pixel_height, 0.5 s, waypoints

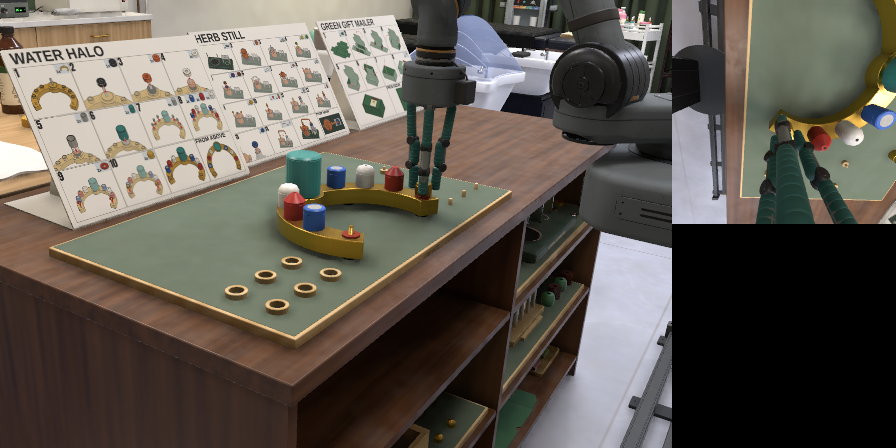R 165 353 1163, 0 100 -1, -94 0 -33, 28. Base. Camera 426, 1 35 94, 100 -4 0

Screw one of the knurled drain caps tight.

R423182073500533500492 B500500500
